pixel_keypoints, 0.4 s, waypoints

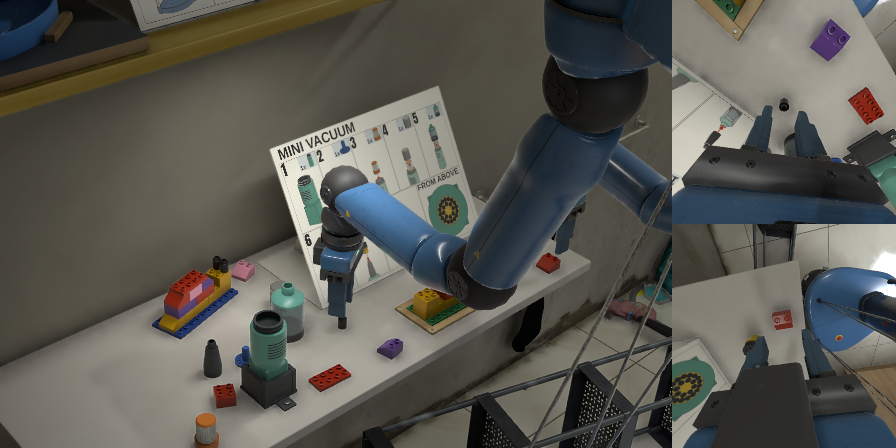R 392 28 1949, -3 84 54, 66 43 -62, 49. L 8 132 1794, -3 84 54, -28 52 -81, 33. Base. Camera 1132, 3 -84 -54

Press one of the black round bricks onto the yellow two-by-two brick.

R722446506698517506727541506 L506528500499629500508602500 B500500500
